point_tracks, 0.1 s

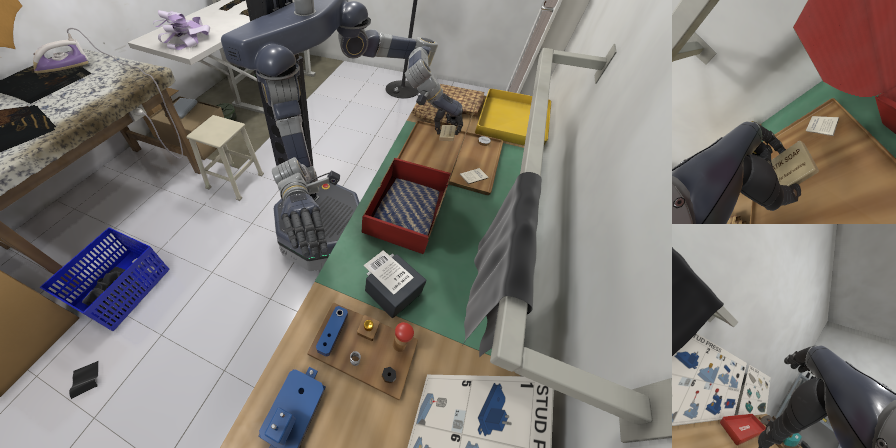R -36 55 633, 25 96 -13, 12 -17 -98, 96, tips 15 -12 123, 21 106 124, 4 106 125, -13 107 122, -28 104 102. L 414 -341 1150, 18 66 73, -93 -13 35, 30, tips 15 -15 125, 15 -75 125, 6 -45 62, -10 -42 56, -22 -42 51. Base. Camera 817, -2 -62 -78
0: (303.6, 194.2, 0.649)
1: (315.6, 252.4, 0.690)
2: (319.4, 247.8, 0.577)
3: (0.015, -0.012, 0.123)
4: (0.021, 0.106, 0.124)
5: (0.004, 0.106, 0.125)
6: (-0.013, 0.107, 0.122)
7: (-0.028, 0.104, 0.102)
10: (450.3, 99.5, 1.062)
11: (440.4, 130.2, 1.158)
12: (454.7, 130.5, 1.141)
13: (0.015, -0.015, 0.125)
14: (0.015, -0.075, 0.125)
15: (0.006, -0.045, 0.062)
16: (-0.010, -0.042, 0.056)
17: (-0.022, -0.042, 0.051)
base: (0.000, 0.000, 0.000)

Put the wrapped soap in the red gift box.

0: (303.5, 194.5, 0.649)
1: (315.6, 252.7, 0.690)
2: (319.3, 248.1, 0.577)
10: (438.5, 101.8, 1.037)
11: (432.5, 133.0, 1.130)
12: (442.5, 133.2, 1.117)
13: (0.016, -0.031, 0.122)
14: (0.017, -0.060, 0.123)
16: (-0.011, -0.042, 0.057)
